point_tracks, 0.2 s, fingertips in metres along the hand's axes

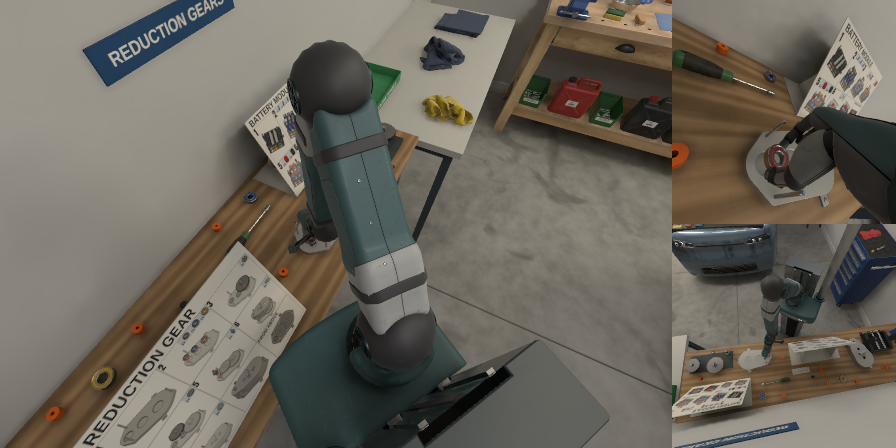R -82 35 906, -1 55 83, -39 -77 51, 21, tips 15 22 124, 16 71 125, 6 45 63. Base. Head -31 56. Camera 844, 0 -55 -83
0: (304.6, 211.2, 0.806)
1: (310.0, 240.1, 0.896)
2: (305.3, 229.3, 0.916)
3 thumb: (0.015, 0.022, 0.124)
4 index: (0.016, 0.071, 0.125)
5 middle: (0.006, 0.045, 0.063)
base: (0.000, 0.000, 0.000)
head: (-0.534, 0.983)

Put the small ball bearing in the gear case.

0: (307.1, 213.9, 0.818)
1: (311.2, 240.1, 0.912)
2: (308.3, 233.3, 0.925)
3 thumb: (0.016, 0.034, 0.122)
4 index: (0.017, 0.058, 0.122)
